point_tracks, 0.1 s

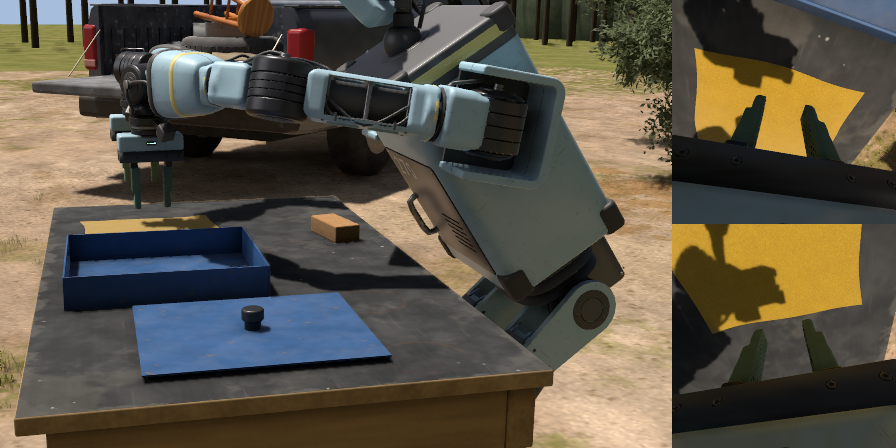R -388 -96 1893, -2 97 22, -96 5 -29, 41. L -328 -42 1701, 0 97 22, -96 6 -29, 41. Base. Camera 1223, 1 -97 -22
0: (138.2, 114.4, 1.866)
1: (155.3, 174.2, 1.902)
2: (124.3, 175.2, 1.884)
10: (148.8, 132.9, 1.675)
11: (134.2, 200.6, 1.693)
12: (168.5, 198.8, 1.710)
base: (0.000, 0.000, 0.000)

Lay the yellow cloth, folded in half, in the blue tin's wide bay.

0: (138.6, 114.5, 1.866)
1: (155.7, 174.3, 1.902)
2: (124.7, 175.3, 1.884)
10: (149.0, 133.0, 1.675)
11: (134.4, 200.8, 1.693)
12: (168.7, 198.9, 1.710)
